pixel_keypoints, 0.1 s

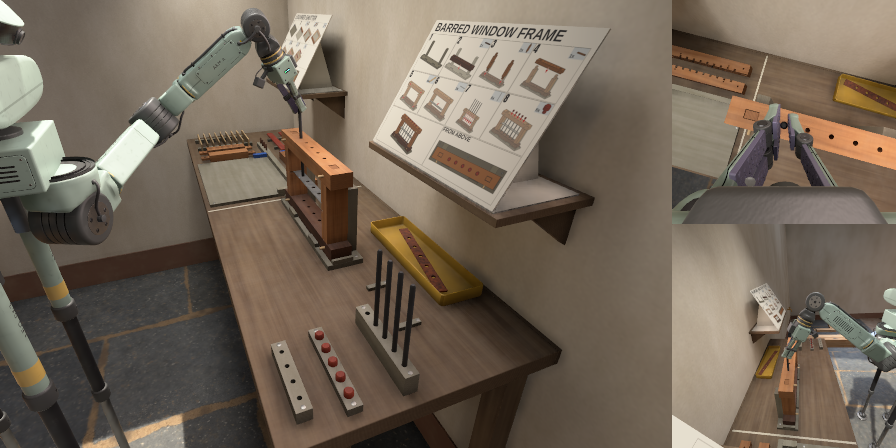R -108 -348 1188, 39 63 67, 60 38 -70, 9. Base. Camera 622, 0 -88 -48

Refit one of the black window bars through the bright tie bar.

R444281510461333506465334512
